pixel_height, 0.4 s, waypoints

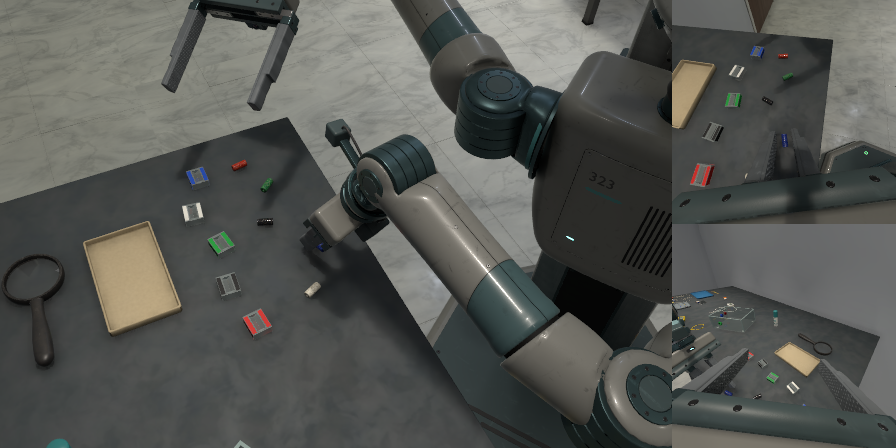R -165 598 736, -33 45 -83, -90 13 42, 128. L -22 776 629, -36 86 35, 70 0 71, 27. Camera 806, 0 77 64, 100 0 0

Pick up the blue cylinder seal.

R212089208500500500500 L317238017500500500500
